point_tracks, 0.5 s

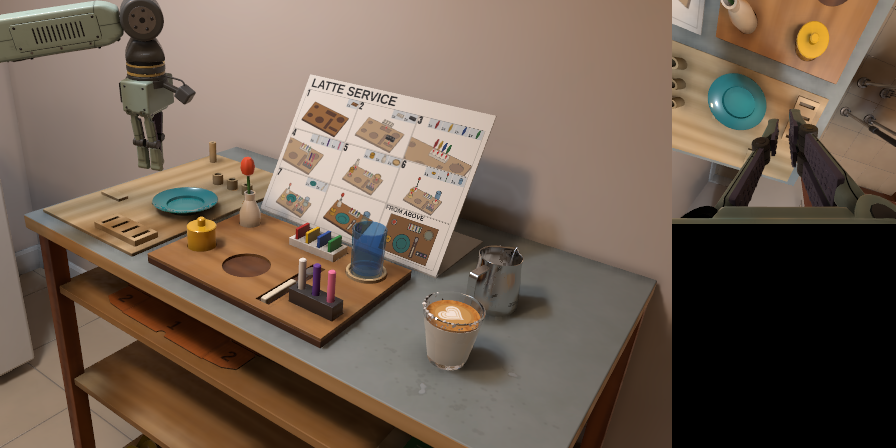R -330 -120 1123, -5 89 46, -28 42 -86, 13. Base. Camera 546, 6 -90 -43
0: (147.2, 91.4, 1.069)
1: (157.7, 153.8, 1.137)
2: (148.1, 159.8, 1.109)
base: (0.000, 0.000, 0.000)

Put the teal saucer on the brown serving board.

0: (135.9, 131.6, 1.056)
1: (161.6, 170.7, 1.161)
2: (154.1, 183.8, 1.143)
